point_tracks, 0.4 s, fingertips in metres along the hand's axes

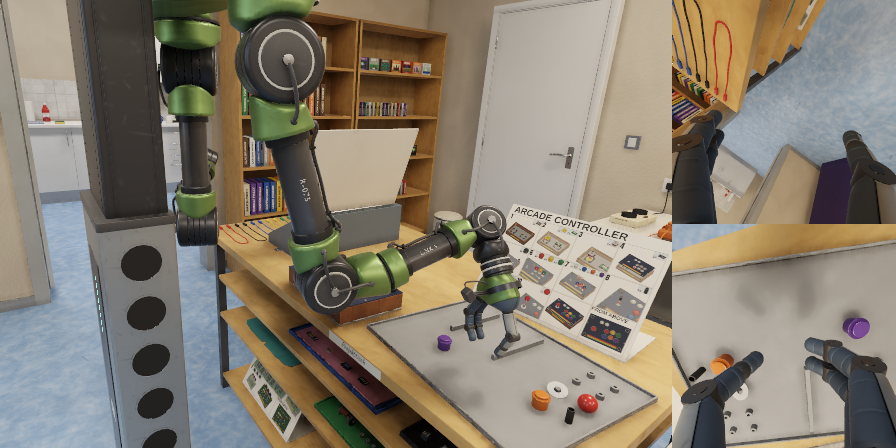R 312 241 875, -8 95 30, -43 -30 85, 45, tips 0 -31 146, 12 30 146, -12 31 147. L -500 -24 1463, -20 64 74, -51 58 -63, 126, tips 0 75 145, 12 -74 147, -12 -74 147. Base. Camera 1366, 4 -96 -29
0: (497.9, 287.2, 0.840)
1: (498.8, 348.9, 0.848)
2: (475.7, 332.0, 0.903)
3 thumb: (0.000, -0.031, 0.146)
4 index: (0.012, 0.030, 0.146)
5 middle: (-0.012, 0.031, 0.147)
10: (187.2, 192.0, 1.374)
11: (173.2, 228.6, 1.417)
12: (204.3, 204.4, 1.509)
13 thumb: (0.000, 0.075, 0.145)
14 index: (0.012, -0.074, 0.147)
15 middle: (-0.012, -0.074, 0.147)
base: (0.000, 0.000, 0.000)

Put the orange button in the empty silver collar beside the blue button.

0: (549.1, 314.9, 0.776)
1: (548.5, 382.2, 0.781)
2: (526.3, 360.8, 0.842)
3 thumb: (0.000, -0.032, 0.146)
4 index: (0.012, 0.031, 0.147)
10: (187.3, 191.9, 1.373)
11: (173.2, 228.6, 1.416)
12: (204.3, 204.3, 1.509)
